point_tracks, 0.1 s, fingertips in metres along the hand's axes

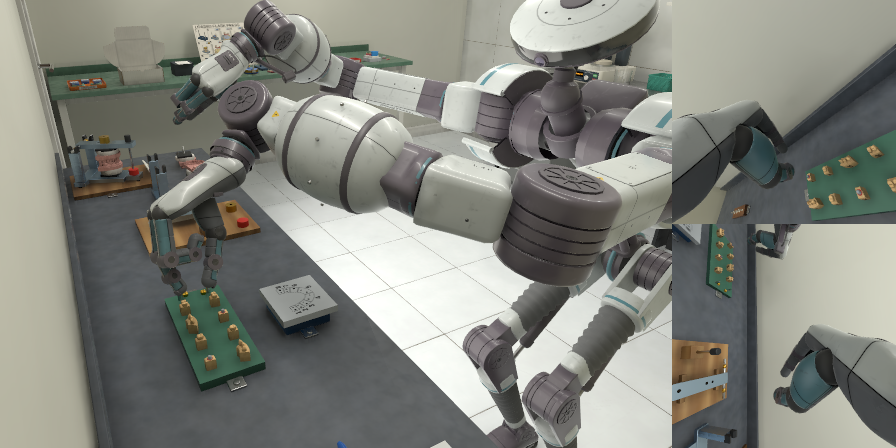R -311 -226 1069, -69 57 45, -30 34 -89, 10, tips 21 37 153, 23 80 155, 9 55 93. L -199 76 723, 12 99 5, 76 -12 64, 10, tips 21 -37 153, 23 -79 155, 8 -55 93. Base. Camera 527, 0 -90 -44
0: (219.2, 73.2, 1.015)
1: (188.9, 112.6, 1.082)
2: (180.8, 114.7, 1.055)
3 thumb: (0.021, 0.037, 0.153)
4 index: (0.023, 0.080, 0.155)
5 middle: (0.009, 0.055, 0.093)
10: (181.5, 191.8, 0.718)
11: (202.6, 275.0, 0.733)
12: (182.9, 279.0, 0.714)
13 thumb: (0.021, -0.037, 0.153)
14 index: (0.023, -0.079, 0.155)
15 middle: (0.008, -0.055, 0.093)
base: (0.000, 0.000, 0.000)

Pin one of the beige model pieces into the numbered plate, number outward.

0: (219.3, 73.5, 1.015)
1: (189.0, 112.9, 1.082)
2: (180.8, 115.0, 1.055)
3 thumb: (0.021, 0.036, 0.153)
10: (175.4, 215.0, 0.750)
11: (201.3, 294.1, 0.740)
12: (180.5, 298.2, 0.724)
14 index: (0.023, -0.080, 0.155)
15 middle: (0.008, -0.055, 0.092)
